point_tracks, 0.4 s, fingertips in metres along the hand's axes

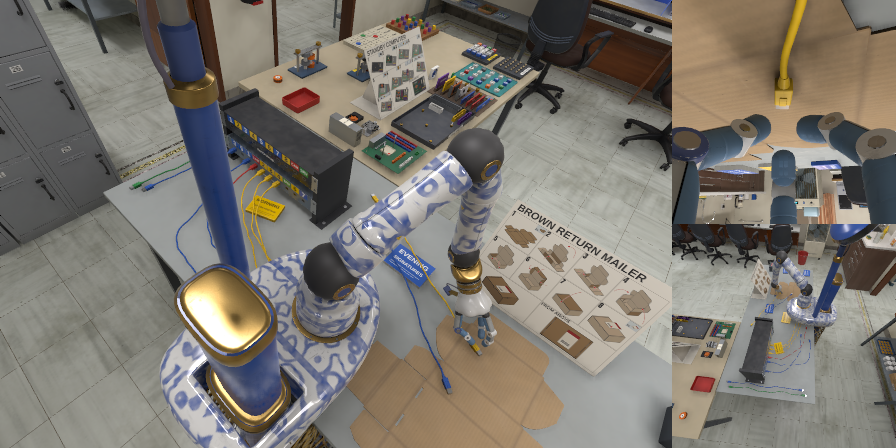R 382 305 950, 26 93 26, 96 -23 -13, 22, tips 0 -19 147, 16 10 146, -16 9 147. Base. Camera 944, 8 -64 -77
0: (470.9, 297.9, 0.919)
1: (470.2, 338.8, 0.953)
2: (486.1, 335.9, 0.947)
3 thumb: (0.000, -0.019, 0.147)
4 index: (0.016, 0.010, 0.146)
5 middle: (-0.016, 0.009, 0.147)
base: (0.000, 0.000, 0.000)

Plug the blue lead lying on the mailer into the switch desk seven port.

0: (471.0, 298.0, 0.919)
1: (470.2, 338.9, 0.953)
2: (486.1, 336.0, 0.947)
4 index: (0.016, 0.009, 0.146)
5 middle: (-0.016, 0.009, 0.146)
base: (-0.016, -0.029, 0.000)
